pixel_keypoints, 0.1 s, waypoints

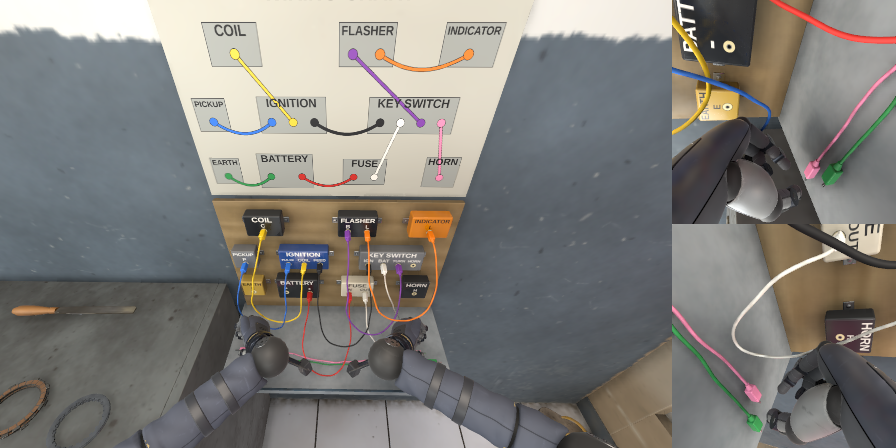R 212 318 712, 65 60 48, 0 -62 78, 9, tips 15 30 125, 15 64 125, 6 43 74, -10 40 66, -22 39 59. L -239 315 717, -64 59 49, -2 62 -78, 10, tips 15 -29 125, 15 -65 126, 6 -44 74, -10 -40 65, -22 -39 59. Base. Head 0 39. Camera 742, 0 -78 -62

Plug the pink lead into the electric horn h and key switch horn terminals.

R555650505582685509579673500t500500500i500500500m500500500r500501499l501500499 L432647506408682510410669501t500500500i500500500m500501500r500500500l500500499 B500500500
